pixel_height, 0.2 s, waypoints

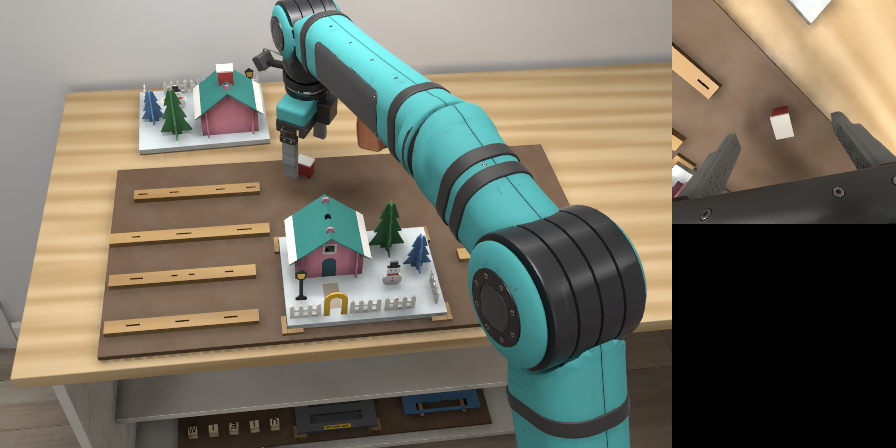R -23 780 887, 0 100 0, 41 0 91, 95. Camera 841, 2 73 68, 100 -3 0

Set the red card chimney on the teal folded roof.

R304152055500500500460
